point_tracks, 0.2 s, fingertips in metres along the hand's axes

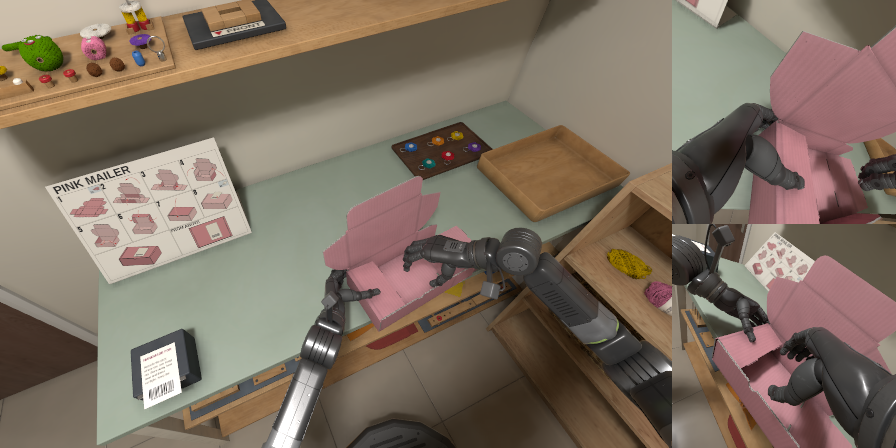R 202 118 764, -25 59 77, -83 -54 15, 54, tips 15 13 125, 21 81 125, 4 83 125, -12 85 121, -28 87 109. L 64 141 828, 80 -25 55, 60 46 -66, 96, tips 14 8 123, 21 -105 125, 4 -104 125, -13 -105 122, -28 -103 103. Base. Camera 1640, -4 -59 -80
0: (446.4, 246.0, 0.672)
1: (433.9, 281.9, 0.759)
2: (406.9, 264.3, 0.770)
3 thumb: (0.015, 0.013, 0.125)
4 index: (0.021, 0.081, 0.125)
5 middle: (0.004, 0.083, 0.125)
6 ring: (-0.012, 0.085, 0.121)
7 little: (-0.028, 0.087, 0.109)
10: (321.6, 295.6, 0.762)
11: (375.5, 291.6, 0.789)
12: (346.0, 265.7, 0.866)
13 thumb: (0.014, 0.008, 0.123)
14 index: (0.021, -0.105, 0.125)
15 middle: (0.004, -0.104, 0.125)
16 ring: (-0.013, -0.105, 0.122)
17 little: (-0.028, -0.103, 0.103)
base: (0.000, 0.000, 0.000)

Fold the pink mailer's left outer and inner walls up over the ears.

0: (448.1, 249.4, 0.670)
1: (431.2, 282.8, 0.762)
2: (402.4, 265.6, 0.760)
3 thumb: (0.015, 0.009, 0.124)
4 index: (0.021, 0.084, 0.125)
5 middle: (0.004, 0.084, 0.125)
7 little: (-0.028, 0.088, 0.109)
10: (321.7, 296.3, 0.764)
11: (375.0, 292.4, 0.793)
12: (346.0, 266.7, 0.868)
13 thumb: (0.010, 0.005, 0.123)
14 index: (0.021, -0.105, 0.124)
15 middle: (0.004, -0.104, 0.126)
16 ring: (-0.013, -0.104, 0.122)
17 little: (-0.028, -0.102, 0.103)
